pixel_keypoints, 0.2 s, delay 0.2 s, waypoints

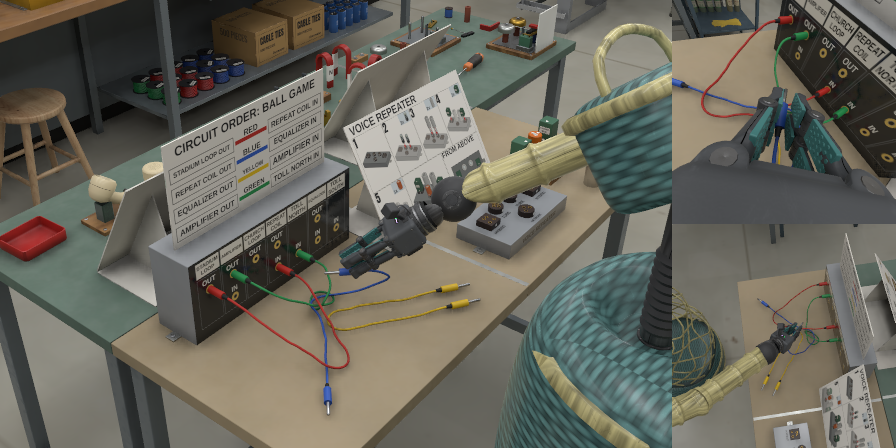R 35 73 1720, -82 52 23, -11 -55 83, 14. Camera 1139, 0 -84 -55

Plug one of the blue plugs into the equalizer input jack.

R568504502517552511517543505
